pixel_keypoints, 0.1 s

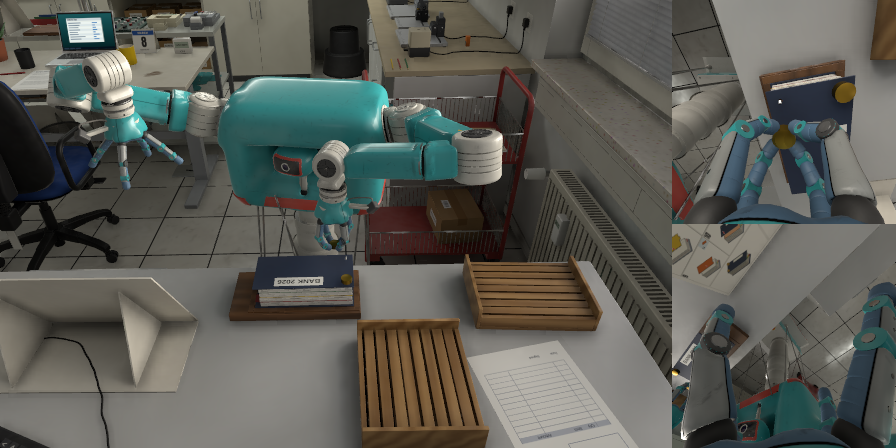R -437 -125 1104, 4 81 58, 0 -58 81, 126, tips 0 -72 124, 96 0 109, 0 72 124, -96 0 109. L -3 45 1163, 3 82 57, 57 45 -68, 18, tips 0 16 122, 16 0 122, 0 -16 122, -16 0 122. Base. Camera 1583, -2 -82 -57

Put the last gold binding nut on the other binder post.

R286338500t500501500i500500500m500500500r501500500 L503462500508530506501524495t500489494i483500490m500516492r516500491 B500500500
